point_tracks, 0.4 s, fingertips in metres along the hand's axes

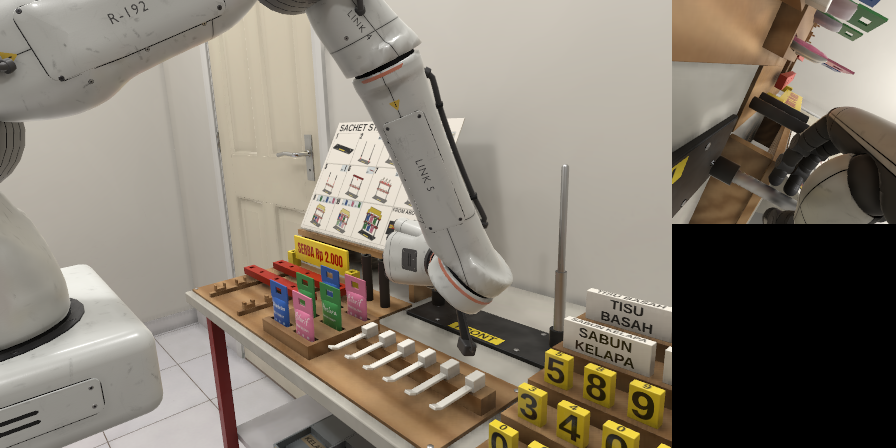R 187 67 902, 52 -4 86, -86 -5 51, 25, tips 21 43 176, 33 90 178, 8 90 178, -14 59 87, -31 56 78. Base. Camera 376, -7 -97 -22
0: (410.7, 266.2, 0.800)
1: (447.0, 260.0, 0.891)
2: (423.8, 258.0, 0.914)
3 thumb: (0.021, 0.043, 0.176)
4 index: (0.033, 0.090, 0.178)
5 middle: (0.008, 0.090, 0.178)
6 ring: (-0.014, 0.059, 0.087)
7 little: (-0.031, 0.056, 0.078)
base: (0.000, 0.000, 0.000)

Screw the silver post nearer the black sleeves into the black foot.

0: (405.4, 252.5, 0.776)
1: (443.1, 247.5, 0.867)
2: (419.5, 245.8, 0.890)
3 thumb: (0.021, 0.043, 0.177)
5 middle: (0.009, 0.090, 0.178)
6 ring: (-0.014, 0.056, 0.093)
7 little: (-0.030, 0.055, 0.083)
